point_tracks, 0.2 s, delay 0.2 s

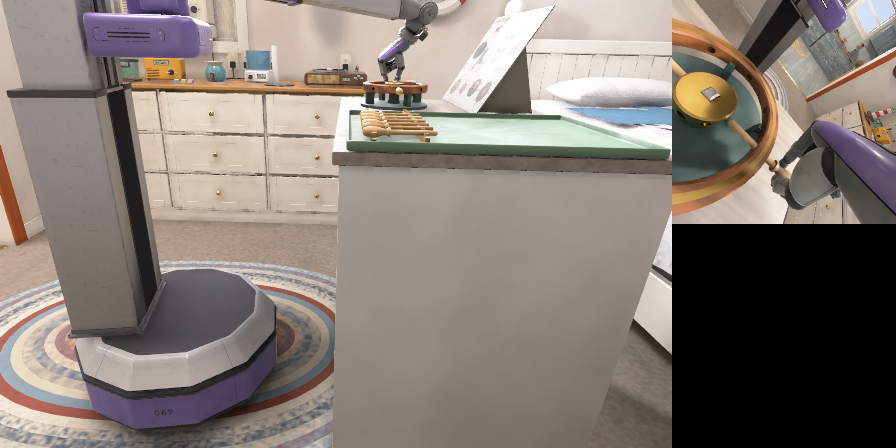R 184 -471 1385, 13 81 57, -99 8 10, 0, tips 15 38 122, 16 62 122, 7 33 70, -8 29 65, -17 31 58. Base. Camera 1020, 2 -92 -39
0: (388.5, 43.1, 1.316)
1: (393.4, 80.9, 1.384)
2: (387.3, 81.6, 1.386)
3: (0.015, 0.038, 0.122)
4: (0.016, 0.062, 0.122)
5: (0.007, 0.033, 0.070)
6: (-0.008, 0.029, 0.065)
7: (-0.017, 0.031, 0.058)
base: (0.000, 0.000, 0.000)

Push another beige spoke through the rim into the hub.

0: (389.0, 42.8, 1.305)
1: (394.0, 81.0, 1.372)
2: (387.8, 81.7, 1.374)
3: (0.018, 0.053, 0.115)
4: (0.018, 0.049, 0.119)
6: (-0.009, 0.029, 0.063)
7: (-0.016, 0.031, 0.060)
